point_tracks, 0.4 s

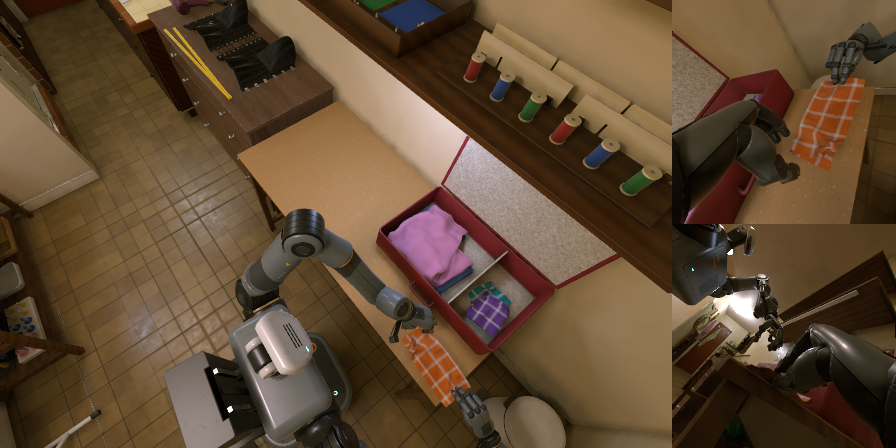R 393 553 1063, -43 -57 70, -16 -71 -68, 0, tips 16 32 126, 23 47 124, 6 48 125, -13 40 67. L 259 338 1064, -2 50 87, -100 -5 0, 44, tips 17 -16 124, 26 -77 125, 6 -77 124, -13 -41 67. Base. Camera 1218, 0 -47 -88
0: (483.1, 429.5, 0.979)
1: (455.2, 393.4, 1.069)
2: (455.7, 391.2, 1.056)
3: (0.016, 0.032, 0.126)
4: (0.023, 0.047, 0.124)
5: (0.006, 0.048, 0.125)
6: (-0.013, 0.040, 0.067)
10: (423.8, 317.3, 0.960)
11: (404.5, 325.8, 1.065)
12: (424.1, 326.7, 1.064)
13: (0.017, -0.016, 0.124)
14: (0.026, -0.077, 0.125)
15: (0.006, -0.077, 0.124)
16: (-0.013, -0.041, 0.067)
base: (0.000, 0.000, 0.000)

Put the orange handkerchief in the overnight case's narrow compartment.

0: (483.8, 428.1, 0.973)
1: (455.6, 391.8, 1.062)
2: (456.2, 389.7, 1.049)
3: (0.022, 0.078, 0.104)
4: (0.022, 0.030, 0.115)
5: (0.006, 0.031, 0.114)
6: (-0.013, 0.040, 0.063)
10: (423.5, 316.8, 0.961)
11: (404.3, 325.4, 1.065)
12: (423.9, 326.3, 1.065)
base: (0.000, 0.000, 0.002)
